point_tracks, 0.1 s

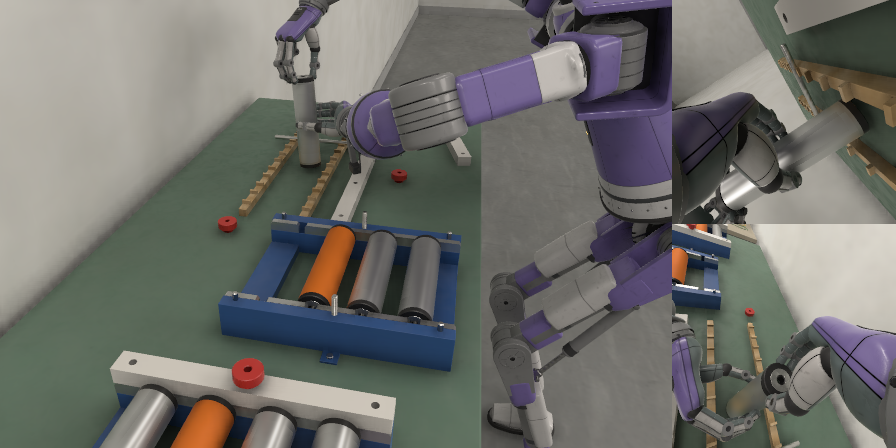R -73 -318 1207, 7 91 41, -75 32 -58, 40, tips 16 19 124, 24 73 125, 6 74 125, -11 43 56. L -59 -224 1247, -88 -11 46, -47 35 -81, 42, tips 15 -18 124, 21 -74 125, 4 -74 125, -12 -74 121. Base. Camera 1345, 1 -86 -51
0: (295.0, 14.5, 1.158)
1: (311.7, 71.7, 1.225)
2: (289.6, 76.5, 1.190)
3: (0.016, 0.019, 0.124)
4: (0.024, 0.073, 0.125)
5: (0.006, 0.074, 0.125)
6: (-0.011, 0.043, 0.056)
10: (357.0, 122.6, 1.191)
11: (300.9, 124.3, 1.222)
12: (315.1, 118.5, 1.272)
13: (0.015, -0.018, 0.124)
14: (0.021, -0.074, 0.125)
15: (0.004, -0.074, 0.125)
16: (-0.012, -0.074, 0.121)
base: (0.000, 0.000, 0.000)

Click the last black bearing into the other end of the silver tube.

0: (295.4, 18.1, 1.161)
1: (309.4, 75.6, 1.223)
2: (293.1, 79.2, 1.198)
3: (0.019, 0.057, 0.111)
4: (0.022, 0.055, 0.120)
5: (0.005, 0.056, 0.119)
6: (-0.010, 0.043, 0.056)
10: (357.1, 122.3, 1.191)
11: (302.7, 123.4, 1.228)
12: (313.5, 119.0, 1.266)
13: (0.014, -0.041, 0.118)
14: (0.021, -0.062, 0.123)
15: (0.004, -0.067, 0.123)
16: (-0.012, -0.072, 0.121)
